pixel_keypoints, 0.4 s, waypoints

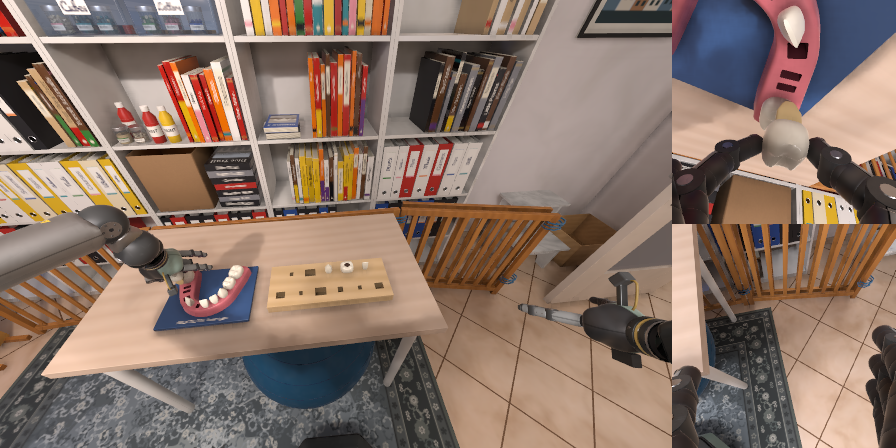R 506 192 508, 9 11 99, 100 1 -9, 126, tips 0 -75 145, 23 74 147, 0 74 147, -23 74 147. L -485 150 691, -26 43 87, -83 37 -42, 30, tips 0 25 145, 23 -88 140, 0 -23 146, -23 -87 140. Base. Camera 1442, 0 -75 -66

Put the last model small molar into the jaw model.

R787655500689625500760629500 L328564528337584528349576518t500496499i500499499m500507498r500500500 B500500500
